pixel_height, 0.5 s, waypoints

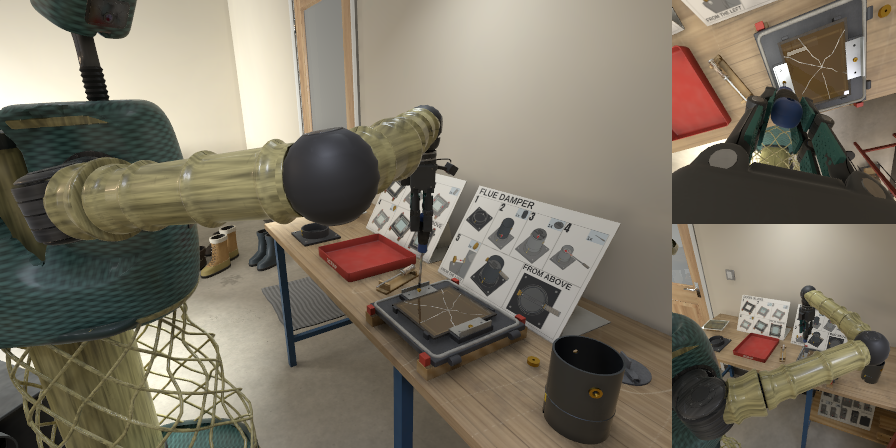R 192 313 880, 0 100 0, -15 0 -99, 31. Base. Camera 568, -2 33 94, 100 6 0

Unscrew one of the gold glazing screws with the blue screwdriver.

R420223248500565500491 B500500500
